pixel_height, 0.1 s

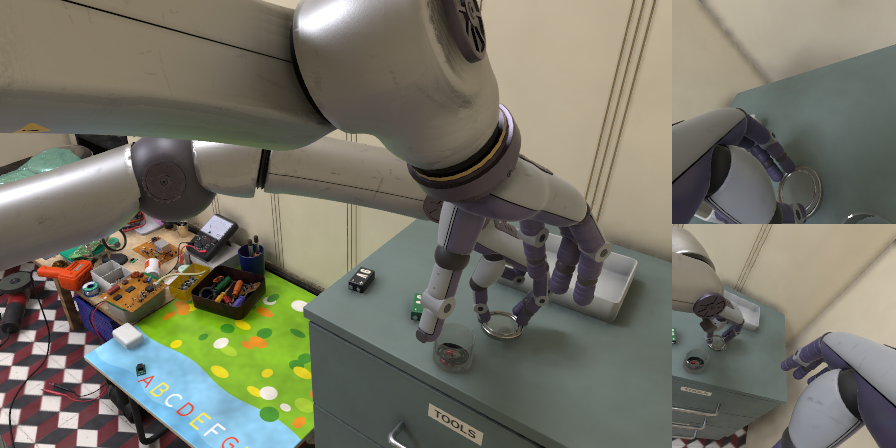R 120 288 354, 0 100 0, 86 0 51, 106, tips 16 -12 136, 28 115 137, 6 116 138, -18 116 134. L 223 515 599, 0 100 0, -100 0 -2, 33, tips 16 -24 137, 24 -74 139, 6 -74 138, -11 -28 72. Camera 559, -1 52 85, 100 2 0

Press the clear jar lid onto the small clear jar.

R493296271 L499296077500506500485t501487497i499508498m500505498r500500500
